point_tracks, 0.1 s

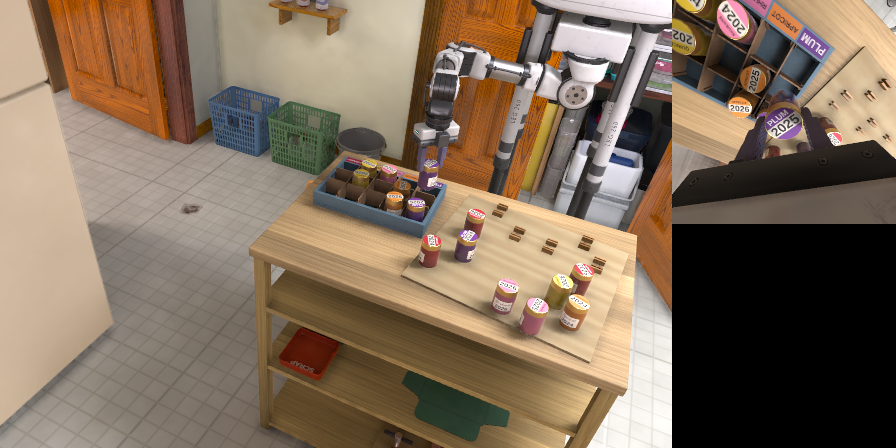R 256 -161 1505, -6 79 61, 94 -17 31, 47. Base. Camera 1783, 6 -79 -60
0: (436.4, 123.9, 1.433)
1: (418.0, 165.4, 1.495)
2: (439.8, 162.0, 1.516)
base: (0.000, 0.000, 0.000)

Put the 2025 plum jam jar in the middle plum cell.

0: (434.8, 125.6, 1.438)
1: (418.1, 166.6, 1.502)
2: (436.6, 163.8, 1.520)
